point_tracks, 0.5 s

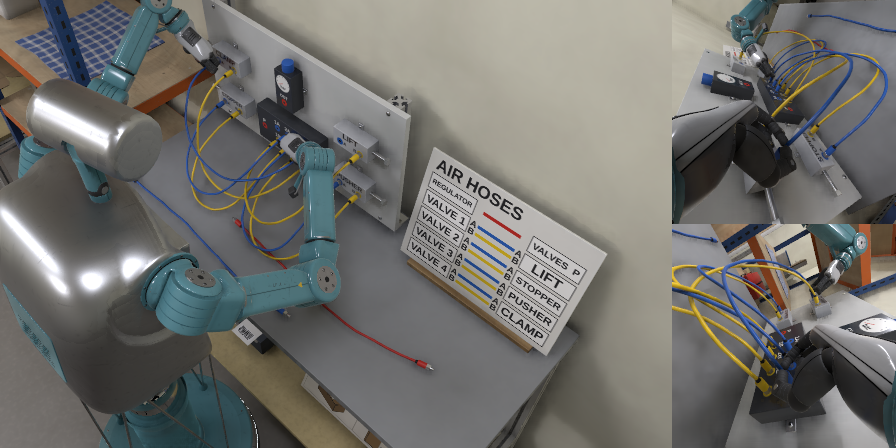R -92 -168 1679, 14 19 97, -63 -74 23, 0, tips 17 37 107, 19 54 109, 7 45 62. L -336 -413 1750, 17 33 93, -77 -55 33, 0, tips 17 -38 107, 20 -53 109, 6 -44 67. Base. Camera 1337, 0 -64 -77
0: (289.1, 142.5, 1.563)
1: (301.2, 159.7, 1.677)
2: (296.4, 154.1, 1.682)
3: (0.017, 0.037, 0.107)
4: (0.019, 0.054, 0.109)
5: (0.007, 0.045, 0.062)
10: (191.7, 40.5, 1.639)
11: (205.7, 65.4, 1.754)
12: (211.0, 69.0, 1.747)
13: (0.017, -0.038, 0.107)
14: (0.020, -0.053, 0.109)
15: (0.006, -0.044, 0.067)
base: (0.000, 0.000, 0.000)

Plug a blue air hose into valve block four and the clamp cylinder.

0: (288.6, 142.7, 1.561)
1: (300.8, 159.8, 1.676)
2: (296.0, 154.2, 1.680)
3: (0.017, 0.034, 0.106)
4: (0.018, 0.059, 0.107)
5: (0.007, 0.045, 0.071)
10: (191.1, 40.6, 1.638)
11: (205.1, 65.5, 1.753)
12: (210.3, 69.1, 1.746)
13: (0.018, -0.034, 0.107)
14: (0.018, -0.059, 0.108)
15: (0.006, -0.044, 0.074)
